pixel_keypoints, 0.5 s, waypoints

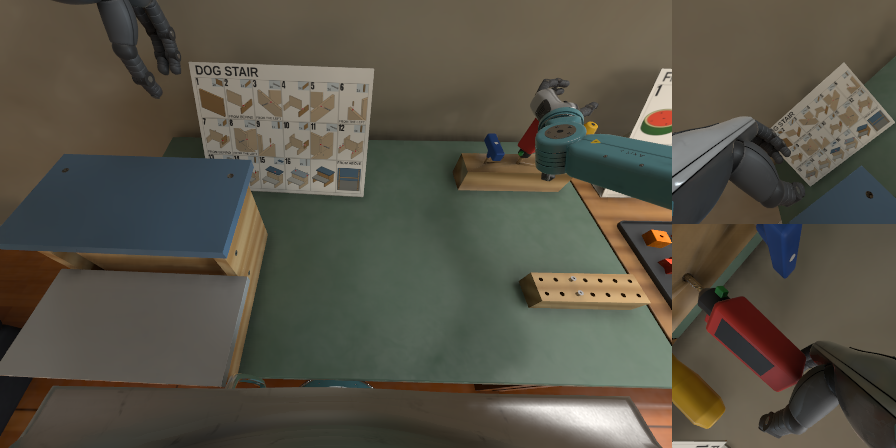R 513 -271 585, 89 -37 25, -45 -74 50, 58, tips 15 10 125, 21 83 125, 4 83 126. L -233 -199 363, 0 55 83, -2 83 -55, 40, tips 15 -19 124, 21 -74 125, 4 -75 125. Base. Camera 1372, 0 -56 -83

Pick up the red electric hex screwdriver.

R693340516i500500500m500500500 Lt500500500i500500500m500500500 B500500500
